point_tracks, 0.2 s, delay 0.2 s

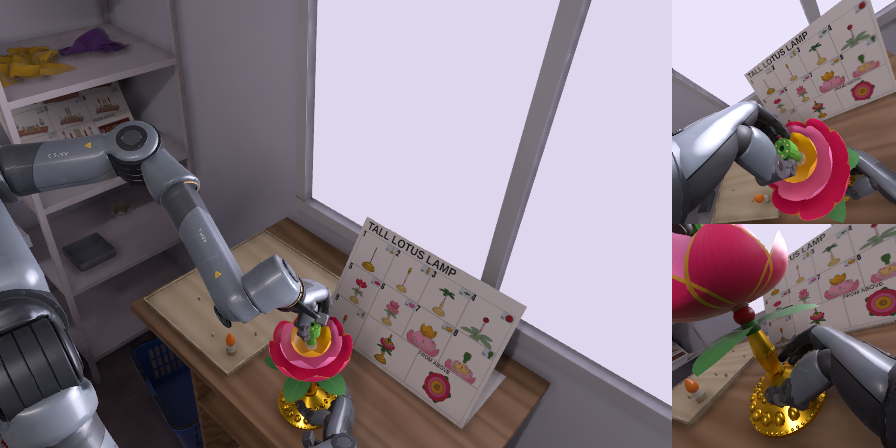R -48 368 1157, -62 -10 78, 69 -55 47, 48, tips 22 17 124, 26 77 124, 6 86 125, -13 41 61. L -46 199 1046, -4 80 60, -45 52 -73, 31, tips 16 -25 122, 26 -73 125, 6 -73 124, -13 -40 62. Base. Camera 1034, 5 -80 -60
0: (348.5, 417.4, 1.064)
1: (301.0, 407.2, 1.141)
2: (323.5, 384.8, 1.173)
3: (0.022, 0.017, 0.124)
4: (0.026, 0.077, 0.124)
5: (0.006, 0.086, 0.125)
6: (-0.013, 0.041, 0.061)
10: (312.0, 280.3, 0.974)
11: (304.3, 335.3, 1.027)
12: (317.2, 317.7, 1.065)
13: (0.016, -0.025, 0.122)
14: (0.026, -0.073, 0.125)
15: (0.006, -0.073, 0.124)
16: (-0.013, -0.040, 0.062)
base: (0.000, 0.000, 0.000)

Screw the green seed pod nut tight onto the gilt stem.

0: (348.1, 420.2, 1.070)
1: (303.1, 408.0, 1.150)
2: (320.6, 390.8, 1.176)
3: (0.017, 0.021, 0.123)
5: (0.006, 0.077, 0.125)
10: (312.3, 281.5, 0.976)
11: (307.5, 336.4, 1.029)
12: (313.7, 318.5, 1.067)
13: (0.017, -0.028, 0.124)
14: (0.026, -0.072, 0.125)
16: (-0.013, -0.040, 0.067)
